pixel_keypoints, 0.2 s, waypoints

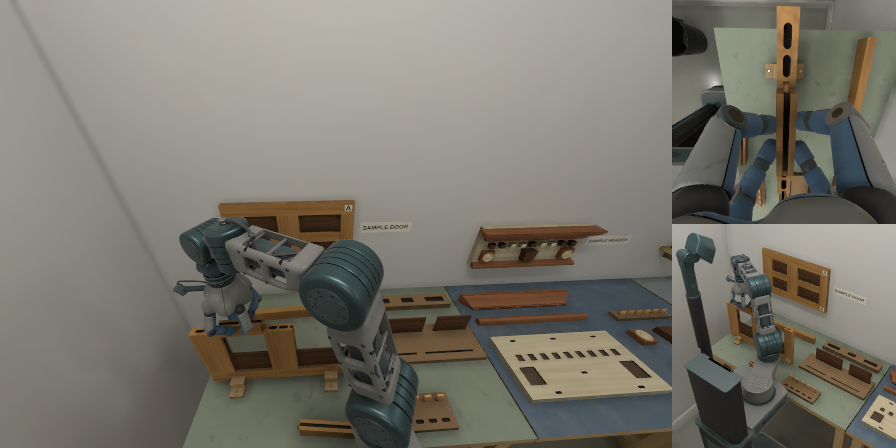R -247 255 570, 0 86 52, 65 -40 65, 27, tips 0 -20 155, 27 0 156, 0 26 156, -21 0 155. Base. Camera 785, 0 -86 -52

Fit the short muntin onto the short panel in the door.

R393606519399661526410648509t500532479i448499453m501450456r546498462 B500500500
